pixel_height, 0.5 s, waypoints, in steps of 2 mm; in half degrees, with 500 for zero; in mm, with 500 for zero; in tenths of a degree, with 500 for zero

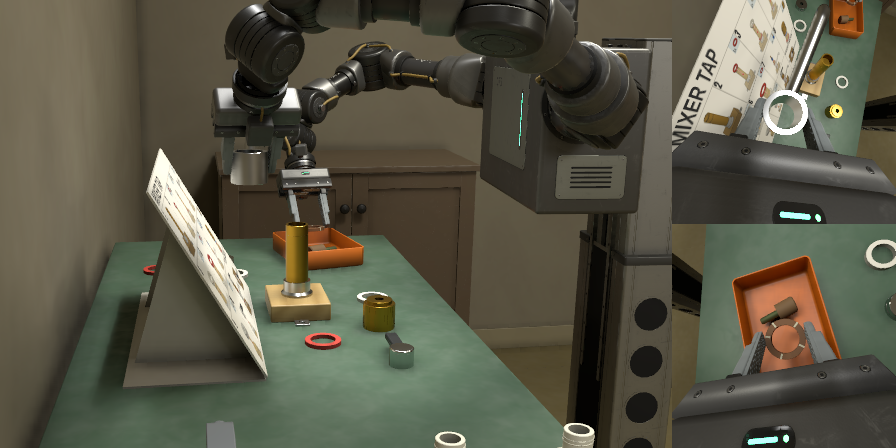R -48 391 1744, 19 79 -58, -95 -1 -32, 54. L -119 175 1151, -16 79 59, 97 0 25, 51. Base. Camera 1281, 0 22 98, 100 -1 0

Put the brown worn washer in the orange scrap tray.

R310243421500499500490 L248162553500500500490 B500500500
